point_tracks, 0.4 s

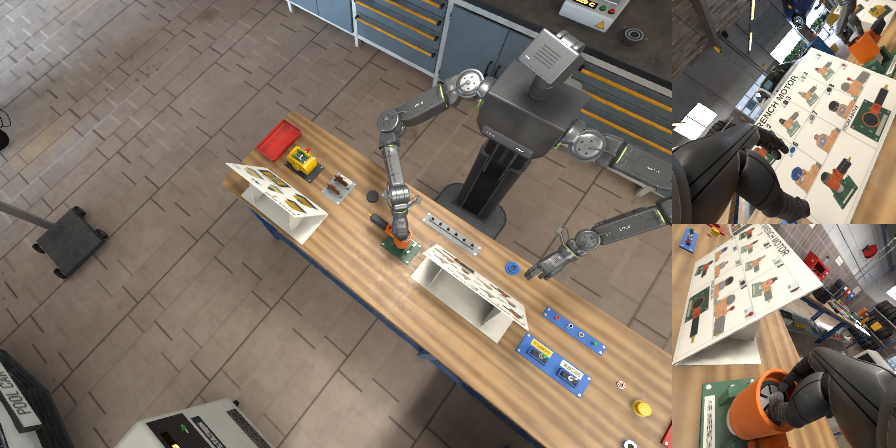R 274 44 1448, 13 36 92, 5 93 -37, 7, tips 13 26 105, 13 54 105, 5 38 53, -9 36 48, -18 35 43. L 715 176 1277, -11 59 80, 88 -33 35, 58, tips 12 -4 105, 20 -74 106, 5 -75 106, -8 -34 56, -18 -33 50. Base. Camera 1548, -12 -35 -93
0: (403.6, 223.1, 1.337)
1: (401.7, 230.6, 1.453)
2: (402.4, 236.8, 1.443)
3: (0.013, 0.026, 0.105)
4: (0.013, 0.054, 0.105)
5: (0.005, 0.038, 0.053)
6: (-0.009, 0.036, 0.048)
7: (-0.018, 0.035, 0.043)
10: (553.8, 254.7, 1.180)
11: (541.0, 267.8, 1.290)
12: (526.3, 275.9, 1.263)
13: (0.012, -0.004, 0.105)
14: (0.020, -0.074, 0.106)
15: (0.005, -0.075, 0.106)
16: (-0.008, -0.034, 0.056)
17: (-0.018, -0.033, 0.050)
base: (0.000, 0.000, 0.000)

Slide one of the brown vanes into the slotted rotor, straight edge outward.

0: (403.7, 222.6, 1.332)
1: (401.7, 230.0, 1.448)
2: (402.6, 236.5, 1.438)
3: (0.013, 0.025, 0.105)
5: (0.005, 0.037, 0.059)
6: (-0.009, 0.033, 0.053)
7: (-0.018, 0.033, 0.048)
10: (553.7, 254.7, 1.180)
11: (541.0, 267.8, 1.290)
12: (526.2, 275.9, 1.263)
16: (-0.008, -0.034, 0.055)
